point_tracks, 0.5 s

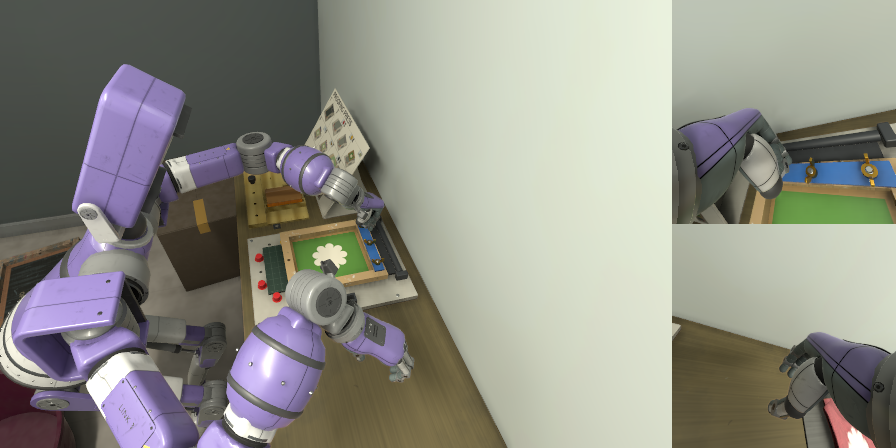R 76 244 646, 0 71 71, 98 14 -13, 46, tips 15 17 125, 21 77 126, 4 77 126, -13 77 122. L 97 9 1024, 0 71 70, -76 46 -46, 0, tips 21 -44 80, 17 -48 124, 6 -44 74, -10 -40 66. Base. Camera 822, 0 -71 -71
0: (383.2, 324.5, 0.561)
1: (358.8, 354.5, 0.651)
2: (394.9, 361.3, 0.642)
3: (0.015, 0.017, 0.125)
4: (0.021, 0.077, 0.126)
5: (0.004, 0.077, 0.126)
6: (-0.013, 0.077, 0.122)
10: (371.8, 194.2, 0.939)
11: (366.3, 227.8, 1.019)
12: (371.3, 224.6, 1.028)
13: (0.021, -0.044, 0.080)
14: (0.017, -0.048, 0.124)
15: (0.006, -0.044, 0.074)
16: (-0.010, -0.040, 0.066)
base: (0.000, 0.000, 0.000)

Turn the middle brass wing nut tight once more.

0: (383.1, 324.5, 0.561)
1: (358.6, 354.4, 0.651)
2: (394.8, 361.2, 0.642)
3: (0.015, 0.016, 0.125)
5: (0.004, 0.078, 0.126)
6: (-0.013, 0.076, 0.122)
10: (375.6, 197.7, 0.929)
11: (370.7, 231.9, 1.007)
12: (373.6, 227.5, 1.020)
15: (0.006, -0.044, 0.075)
base: (0.000, 0.000, 0.001)
